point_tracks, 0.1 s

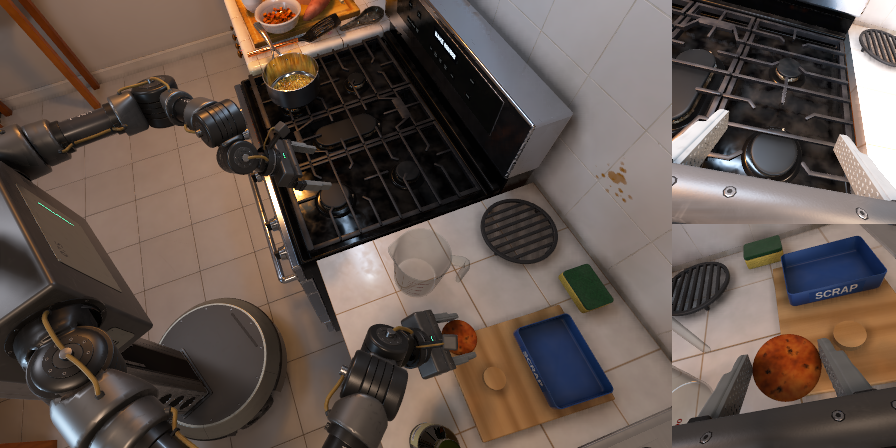R 247 225 730, 82 4 57, 29 84 -47, 69. L -45 -141 909, 80 1 60, 33 82 -46, 110. Base. Camera 1767, -9 -47 -88
0: (417.3, 344.5, 0.662)
1: (449.0, 314.4, 0.751)
2: (468.7, 357.8, 0.710)
10: (273.5, 161.0, 0.838)
11: (325.3, 186.7, 0.879)
12: (309.1, 147.5, 0.940)
base: (0.000, 0.000, 0.000)

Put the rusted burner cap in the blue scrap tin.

0: (448.2, 340.0, 0.660)
1: (482.8, 318.2, 0.741)
2: (497.3, 358.7, 0.703)
10: (272.8, 161.0, 0.837)
11: (325.4, 185.9, 0.876)
12: (309.1, 146.8, 0.936)
